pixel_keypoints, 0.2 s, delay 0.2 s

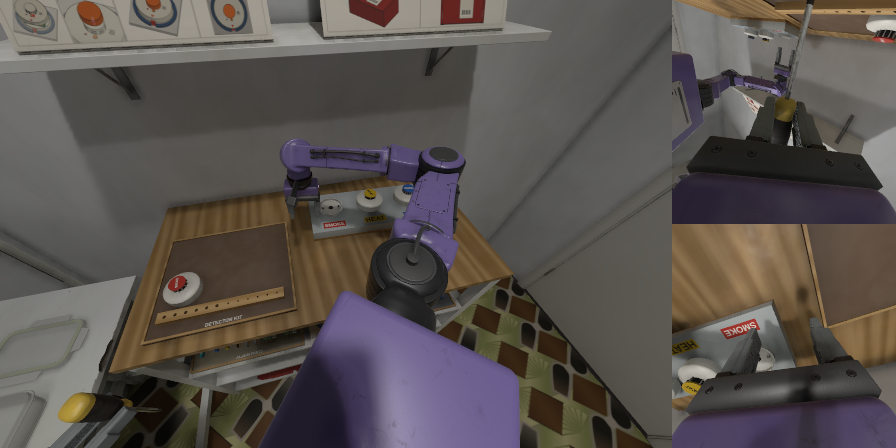R -99 -35 721, 0 66 75, -100 4 -3, 70. L -344 291 350, 46 -63 63, -89 -34 30, 28. Base. Head -62 49. Camera 649, 0 -66 -76

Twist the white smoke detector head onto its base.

R424460437448501448419505443 L177899499274765495288786503 B500500500
